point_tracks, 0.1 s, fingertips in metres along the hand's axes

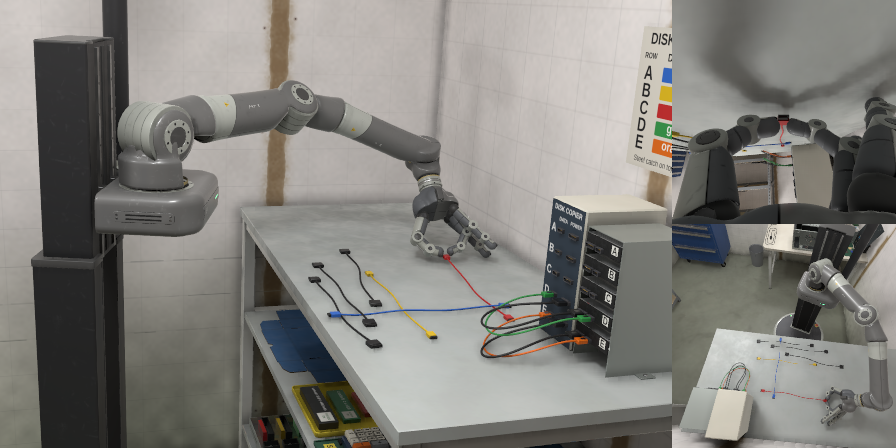R 270 74 2058, 17 91 -37, 98 -12 16, 7, tips 0 -17 158, 30 110 169, 0 13 160, -30 108 170. Base. Camera 613, 5 -97 -26
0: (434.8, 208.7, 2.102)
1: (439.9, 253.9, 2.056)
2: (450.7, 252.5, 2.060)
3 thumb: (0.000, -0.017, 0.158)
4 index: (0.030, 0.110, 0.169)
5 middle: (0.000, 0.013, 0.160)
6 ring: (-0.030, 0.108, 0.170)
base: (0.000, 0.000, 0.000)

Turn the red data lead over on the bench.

0: (440.2, 192.5, 2.083)
1: (443.5, 238.7, 2.043)
2: (451.6, 237.9, 2.044)
3 thumb: (0.000, -0.013, 0.156)
4 index: (0.030, 0.102, 0.174)
5 middle: (0.000, 0.007, 0.157)
